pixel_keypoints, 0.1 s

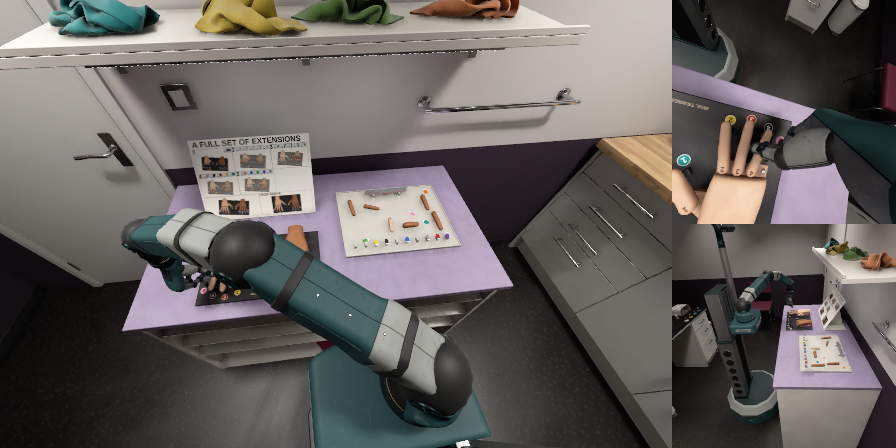R -405 149 768, 20 5 98, -30 95 1, 0, tips 51 37 120, 21 49 122, 6 40 64. Base. Head -9 52. Camera 781, 0 -62 -78

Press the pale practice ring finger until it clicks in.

R333580513367566512365575512t500501500i500500500m500500500 B500500500 E501500
